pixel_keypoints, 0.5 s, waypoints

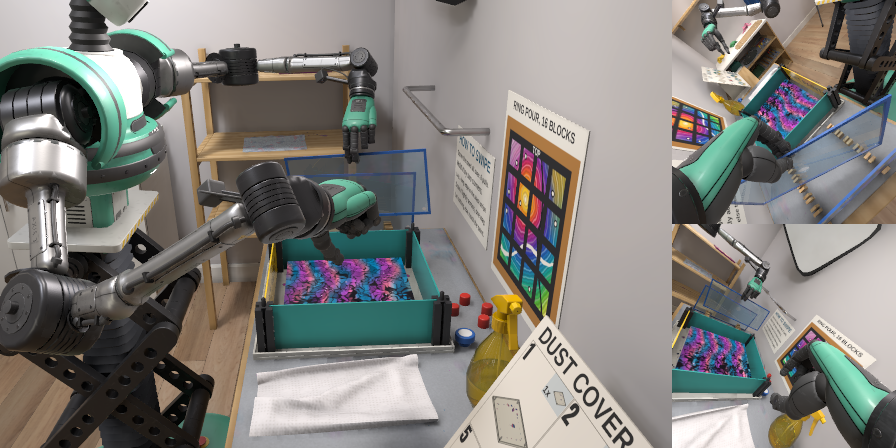R 11 26 753, 24 65 72, 40 -74 53, 17, tips 15 24 124, 16 69 126, 7 44 74, -10 40 66, -21 39 60. L 42 -158 1319, 5 89 46, 19 -46 87, 0, tips 15 -42 124, 24 -53 126, 6 -53 125, -10 -43 56, -22 -42 51. Base. Camera 613, -2 -92 -39

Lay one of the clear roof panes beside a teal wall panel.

R483432500502541501512512498t501500500i500500500m500500500r500500499l500500500 L506333396527400408522409413t508454467i494525486m498522485r500500500l500500500 B500500500
